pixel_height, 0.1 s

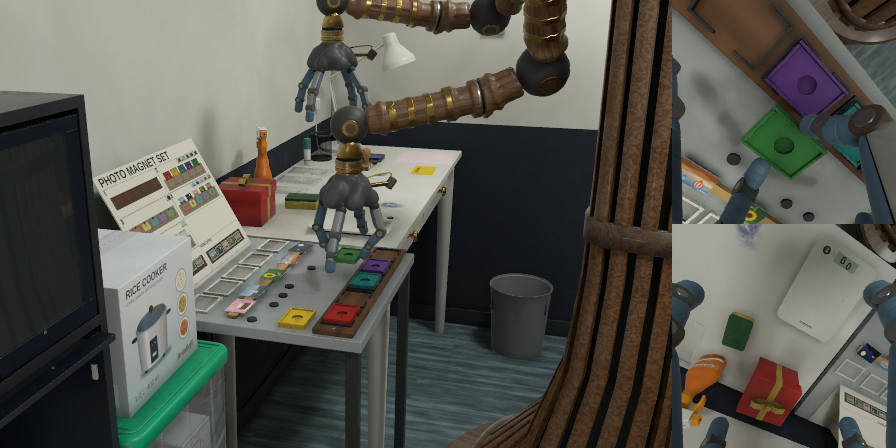R -10 329 2039, 0 100 0, -53 0 -85, 195, tips 0 -110 179, 109 0 179, 0 109 179, -109 0 179. L 26 572 1599, -1 100 0, 96 1 -30, 51, tips 0 35 178, 134 0 168, 0 -35 179, -134 0 166. Base. Camera 631, 0 30 95, 100 0 0

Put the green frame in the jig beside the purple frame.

R331109302500500500500 L363244059500500499485t500498500i505500495m500502499r500500500 B500500500
